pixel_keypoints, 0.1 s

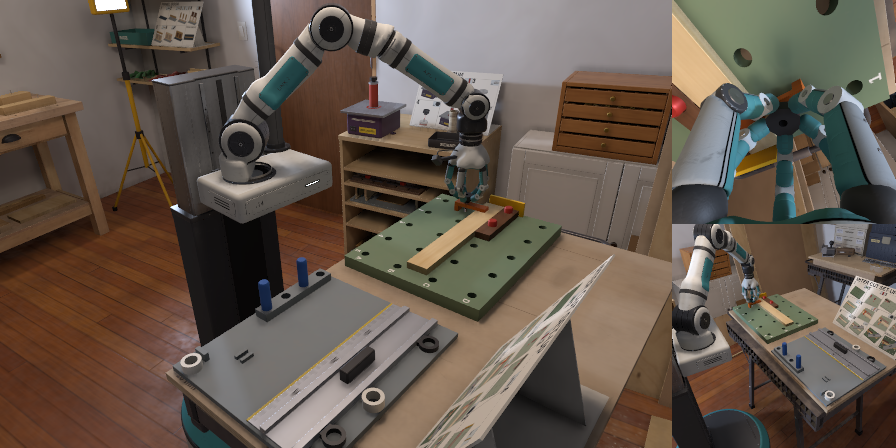R 364 -82 1392, 5 89 45, 58 -40 71, 28, tips 0 -22 146, 20 -7 145, 15 16 146, -12 19 145, -22 -5 146. Base. Camera 1523, -5 -89 -46

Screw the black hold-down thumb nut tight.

R632393500624456507633452492t500527483i466511473m476472472r520471475l539508472
